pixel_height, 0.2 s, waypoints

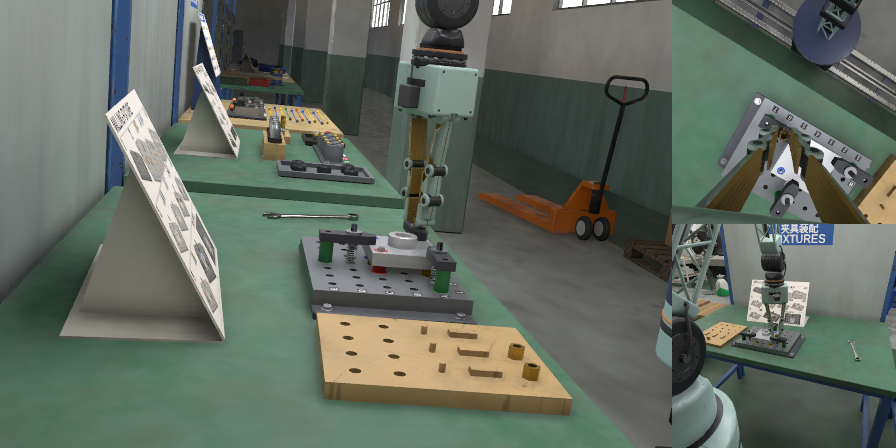R 168 250 1310, 0 100 0, 48 0 -88, 24. Camera 351, 2 22 98, 99 -10 0

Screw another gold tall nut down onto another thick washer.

R421201116500497500508
